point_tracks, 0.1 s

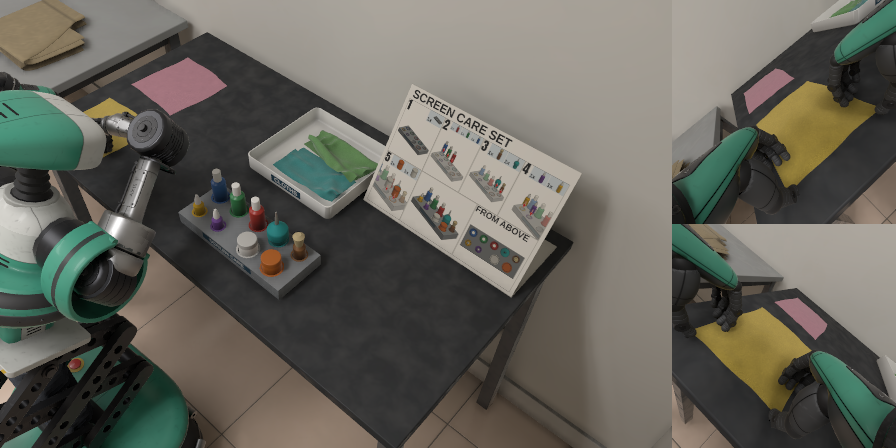R -630 -183 1626, -6 59 81, 48 -69 54, 36, tips 15 22 125, 21 72 125, 4 72 125, -12 73 121, -28 74 110. L -751 -264 1697, 8 70 71, -80 47 -37, 35, tips 15 -22 125, 22 -72 126, 4 -72 126, -13 -73 122, -27 -75 109. Base. Camera 1124, 1 -66 -75
0: (76.3, 117.6, 1.529)
1: (81.1, 158.3, 1.611)
2: (96.1, 144.6, 1.641)
3: (0.015, 0.022, 0.125)
4: (0.021, 0.072, 0.125)
5: (0.004, 0.072, 0.125)
6: (-0.012, 0.073, 0.121)
7: (-0.028, 0.074, 0.110)
10: (35.2, 85.7, 1.612)
11: (43.8, 128.4, 1.687)
12: (63.8, 119.9, 1.707)
13: (0.015, -0.022, 0.125)
14: (0.022, -0.072, 0.126)
15: (0.004, -0.072, 0.126)
16: (-0.013, -0.073, 0.122)
17: (-0.027, -0.075, 0.109)
base: (0.000, 0.000, 0.000)

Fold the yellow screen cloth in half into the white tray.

0: (76.7, 118.3, 1.531)
1: (81.4, 158.9, 1.612)
2: (96.4, 145.2, 1.643)
3: (0.015, 0.021, 0.125)
6: (-0.012, 0.072, 0.121)
7: (-0.028, 0.075, 0.110)
10: (35.4, 86.3, 1.614)
11: (44.0, 129.0, 1.688)
12: (64.0, 120.5, 1.709)
